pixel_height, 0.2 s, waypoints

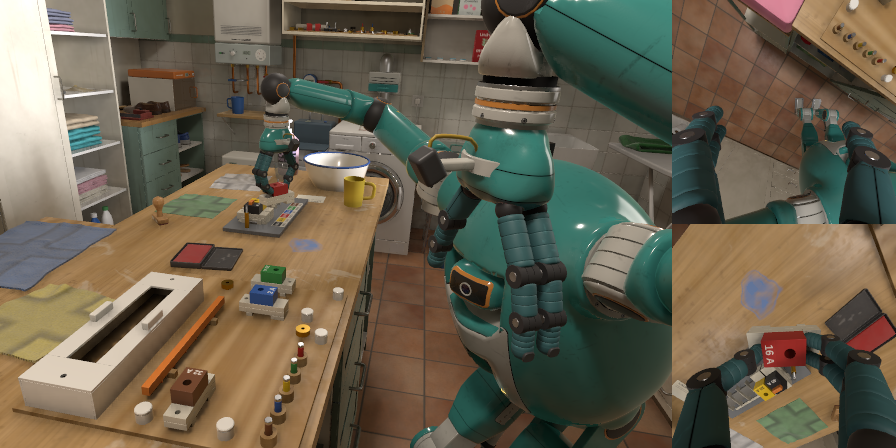R -134 324 1075, 1 100 0, -71 0 -71, 39, tips 0 -28 145, 12 28 146, -12 28 146. L 137 193 347, 0 100 0, -30 0 95, 126, tips 0 75 145, 12 -74 147, -12 -74 147. Base. Camera 485, 2 36 93, 100 -5 0

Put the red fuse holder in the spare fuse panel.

R272180161501538501485t500523492i500482495m500481495 L478289292 B500500500
